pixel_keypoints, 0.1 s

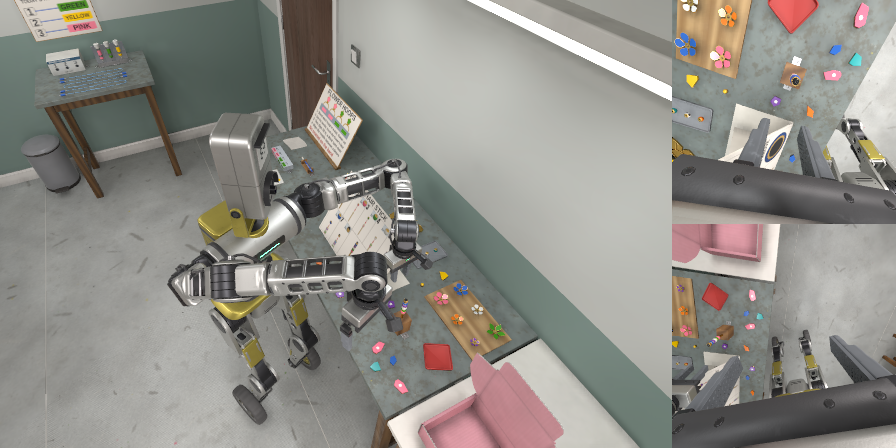R 65 233 920, 0 68 73, -68 53 -50, 110. L 202 161 1283, 3 68 74, -85 41 -34, 36. Base. Camera 1296, 0 -68 -73

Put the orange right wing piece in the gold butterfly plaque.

R531608500 L549549512539589510552576513 B500500500
